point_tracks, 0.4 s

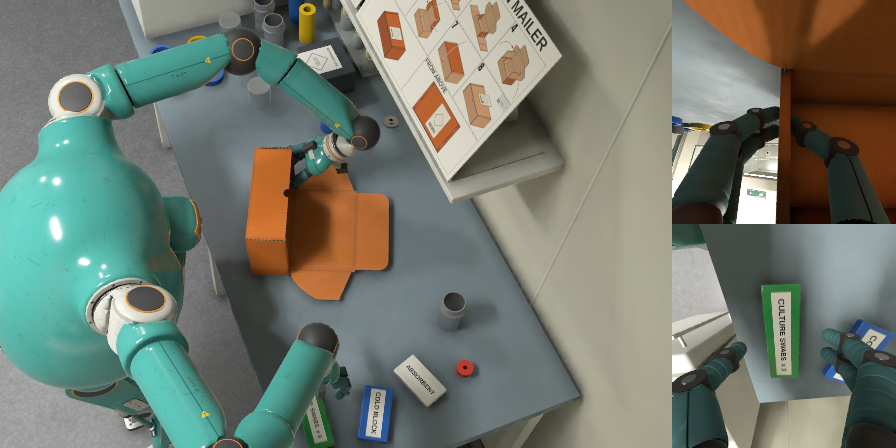R -44 325 1679, -5 53 84, 96 -21 19, 83, tips 0 -51 145, 12 49 146, -12 49 146. L -120 -110 1957, -75 33 57, -3 85 -53, 3, tips 0 10 145, 12 -10 146, -12 -10 146. Base. Camera 1662, 4 -53 -85
0: (314.0, 369.7, 1.578)
1: (285.5, 401.4, 1.669)
2: (337.9, 387.7, 1.689)
3: (0.000, -0.051, 0.145)
4: (0.012, 0.049, 0.146)
5: (-0.012, 0.049, 0.146)
10: (321.0, 153.0, 1.888)
11: (280.4, 177.8, 1.951)
12: (281.1, 169.2, 1.963)
13: (0.000, 0.010, 0.145)
14: (0.012, -0.010, 0.146)
15: (-0.012, -0.010, 0.146)
base: (0.000, 0.000, 0.000)

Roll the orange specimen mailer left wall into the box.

0: (313.9, 369.6, 1.578)
1: (285.4, 401.4, 1.669)
2: (337.9, 387.6, 1.689)
4: (0.012, 0.050, 0.147)
5: (-0.012, 0.050, 0.146)
10: (323.1, 141.5, 1.870)
11: (294.2, 176.9, 1.943)
12: (292.8, 169.5, 1.953)
13: (0.000, -0.015, 0.130)
14: (0.012, 0.009, 0.137)
15: (-0.012, 0.010, 0.136)
